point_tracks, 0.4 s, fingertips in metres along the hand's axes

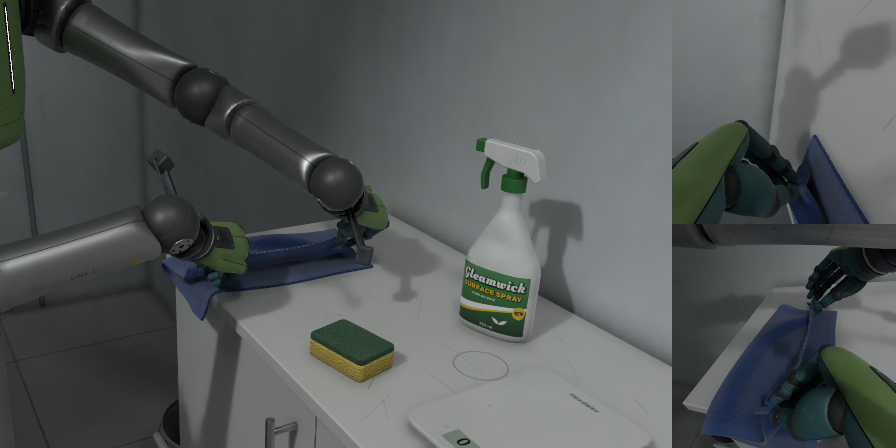R -195 55 1131, -39 42 82, 87 -13 48, 0, tips 15 38 125, 22 53 126, 4 52 126, -13 47 121, -27 49 110. L 18 26 1236, -40 42 82, -86 14 -49, 0, tips 15 -38 125, 20 -53 126, 4 -53 126, -13 -47 122, -28 -49 109. Camera 497, 5 -94 -35
0: (228.0, 226.0, 1.033)
1: (200.3, 260.2, 1.127)
2: (212.8, 258.1, 1.136)
3 thumb: (0.015, 0.038, 0.125)
4 index: (0.022, 0.053, 0.126)
5 middle: (0.004, 0.052, 0.126)
6 ring: (-0.013, 0.047, 0.121)
7 little: (-0.027, 0.049, 0.110)
10: (378.3, 206.8, 1.138)
11: (340.9, 239.3, 1.231)
12: (351.1, 237.5, 1.241)
13 thumb: (0.015, -0.038, 0.125)
14 index: (0.020, -0.053, 0.126)
15 middle: (0.004, -0.053, 0.126)
16 ring: (-0.013, -0.047, 0.122)
17 little: (-0.028, -0.049, 0.109)

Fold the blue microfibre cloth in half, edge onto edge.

0: (227.4, 226.1, 1.033)
1: (199.3, 260.3, 1.126)
2: (211.8, 258.2, 1.136)
3 thumb: (0.016, 0.046, 0.122)
4 index: (0.021, 0.052, 0.125)
5 middle: (0.004, 0.055, 0.125)
6 ring: (-0.013, 0.053, 0.122)
7 little: (-0.029, 0.057, 0.111)
10: (379.4, 206.6, 1.140)
11: (341.8, 239.0, 1.233)
12: (352.2, 237.1, 1.243)
13 thumb: (0.016, -0.044, 0.122)
14 index: (0.021, -0.053, 0.125)
15 middle: (0.004, -0.059, 0.126)
16 ring: (-0.013, -0.056, 0.123)
17 little: (-0.030, -0.058, 0.111)
